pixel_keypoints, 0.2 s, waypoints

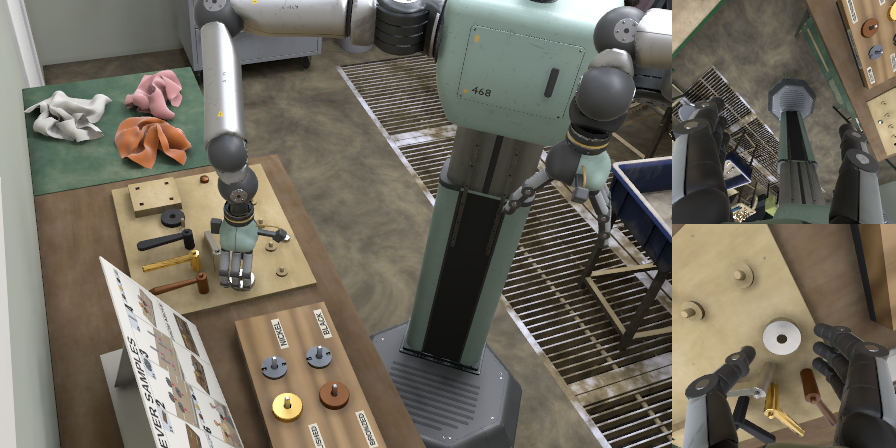R -203 94 1503, -7 73 68, -9 68 -73, 67, tips 0 -43 145, 23 42 147, 0 42 147, -23 42 146. L 353 -10 1123, -6 73 68, -95 -25 18, 126, tips 0 76 145, 23 -74 147, 0 -74 147, -23 -74 147. Base. Camera 1160, 6 -73 -68

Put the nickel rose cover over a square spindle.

R404507506409545507402591504t500500500i500500500m500500499r500500500 L741400500674472500765507500 B500500500
